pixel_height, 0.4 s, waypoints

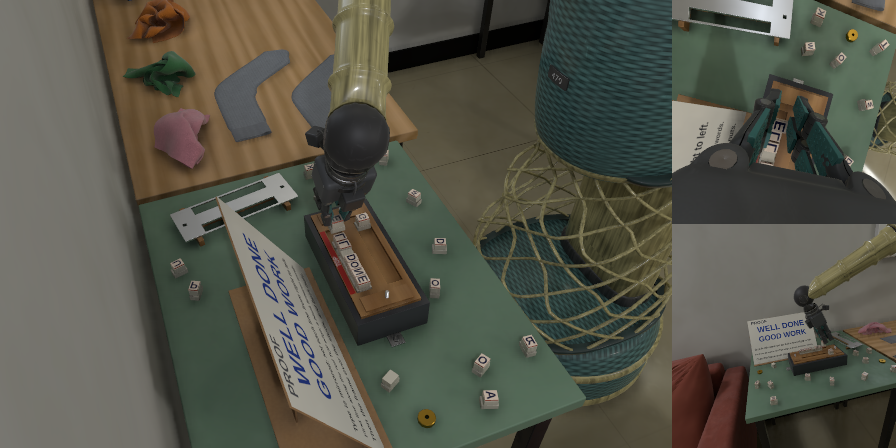R -20 704 756, -15 90 40, 94 0 35, 19. Camera 822, -2 70 71, 100 2 0

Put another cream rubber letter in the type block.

R333213101500500500481
